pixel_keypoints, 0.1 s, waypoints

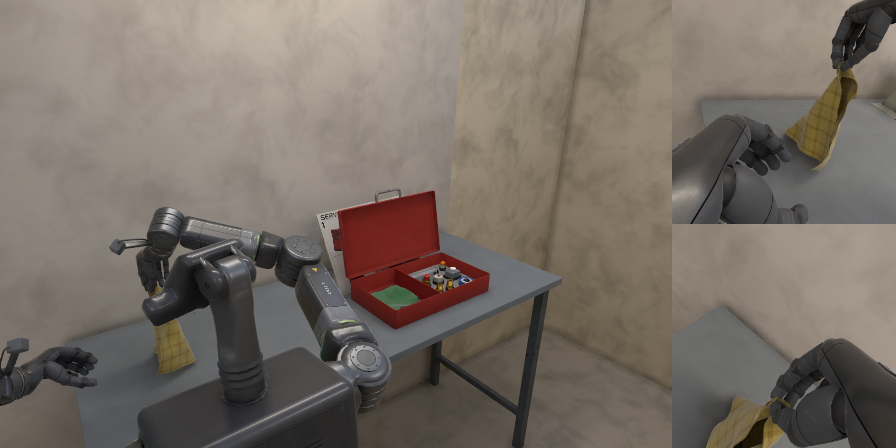R -463 160 1143, -4 93 38, -66 -31 69, 0, tips 17 43 122, 21 57 125, 4 57 125, -13 53 122, -27 55 109. L -526 316 974, 69 41 60, 45 41 -80, 45, tips 15 -17 124, 21 -77 125, 4 -77 125, -12 -78 122, -27 -79 109. Base. Camera 782, -1 -94 -34

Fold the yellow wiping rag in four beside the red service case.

R313512479319581481316576481t500512495i499491497m500496498r500501500l500501500 L192705503255730506255705500t500499500i500500500m500501500r500500500l500500500 B500500500
